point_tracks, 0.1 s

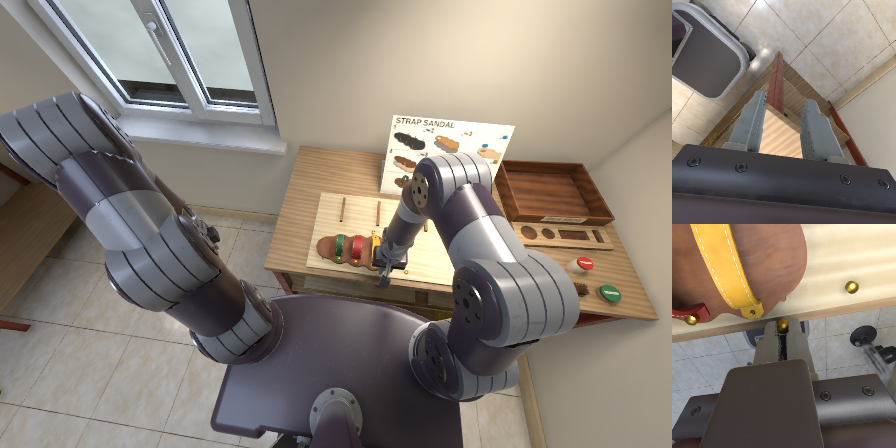R 157 149 817, 1 52 86, 99 11 -8, 11. L -355 90 733, -1 50 86, -42 -79 45, 38. Base. Camera 842, 0 -51 -86
0: (389.8, 253.4, 0.714)
1: (378.5, 268.2, 0.818)
2: (388.2, 269.3, 0.815)
10: (193.7, 234.7, 0.630)
11: (211.3, 245.5, 0.746)
12: (215.4, 262.3, 0.720)
base: (0.000, 0.000, 0.000)

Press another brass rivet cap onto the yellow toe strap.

0: (380.6, 249.8, 0.721)
1: (371.9, 265.1, 0.825)
2: (378.1, 265.8, 0.823)
10: (193.6, 234.8, 0.629)
11: (211.3, 245.6, 0.746)
12: (215.3, 262.4, 0.720)
